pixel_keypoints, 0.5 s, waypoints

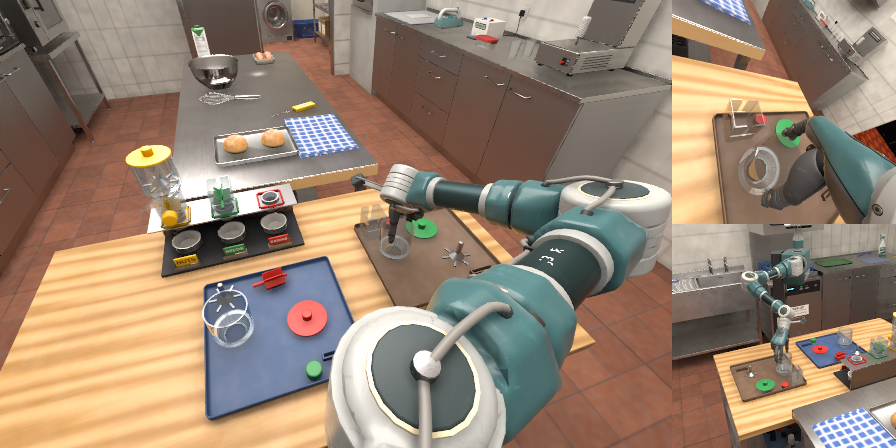R 163 5 824, 0 74 67, 45 -60 66, 90, tips 15 -5 124, 23 99 126, 7 100 125, -10 40 66, -21 39 59. Base. Head -71 42. Camera 672, 0 -74 -67

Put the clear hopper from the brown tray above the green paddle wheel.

R567446500555519504567485496t500512501i500500500m500493500r500500500l500500499 B500500500 E500500
